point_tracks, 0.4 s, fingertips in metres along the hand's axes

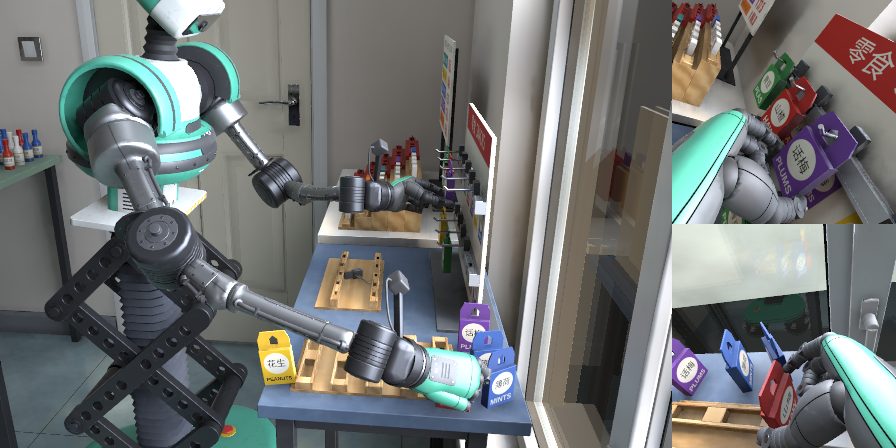R 180 231 940, 17 38 91, 97 10 -23, 43, tips 15 7 125, 15 86 126, 7 44 74, -10 41 66, -22 39 59. L 231 -54 1300, 96 27 2, -8 35 -93, 30, tips 15 -16 124, 14 -77 125, 6 -45 63, -10 -43 56, -22 -41 51. Base. Camera 583, 0 -94 -33
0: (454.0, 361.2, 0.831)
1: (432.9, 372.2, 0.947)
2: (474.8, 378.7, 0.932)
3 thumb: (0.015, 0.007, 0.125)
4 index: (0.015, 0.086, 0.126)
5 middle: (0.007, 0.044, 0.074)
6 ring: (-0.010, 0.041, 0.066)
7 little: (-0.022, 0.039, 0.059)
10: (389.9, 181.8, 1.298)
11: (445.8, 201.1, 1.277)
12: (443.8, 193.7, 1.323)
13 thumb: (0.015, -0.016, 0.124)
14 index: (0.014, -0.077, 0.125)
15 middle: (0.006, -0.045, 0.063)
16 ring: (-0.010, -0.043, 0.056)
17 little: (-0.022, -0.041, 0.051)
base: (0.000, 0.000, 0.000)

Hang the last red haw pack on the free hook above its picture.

0: (454.0, 361.0, 0.830)
1: (432.9, 372.0, 0.947)
2: (474.9, 378.5, 0.932)
5 middle: (0.007, 0.044, 0.073)
6 ring: (-0.010, 0.041, 0.065)
7 little: (-0.021, 0.039, 0.059)
10: (392.1, 184.1, 1.300)
11: (447.7, 202.4, 1.285)
12: (446.2, 197.1, 1.318)
13 thumb: (0.016, -0.031, 0.122)
14 index: (0.016, -0.062, 0.123)
17 little: (-0.021, -0.041, 0.051)
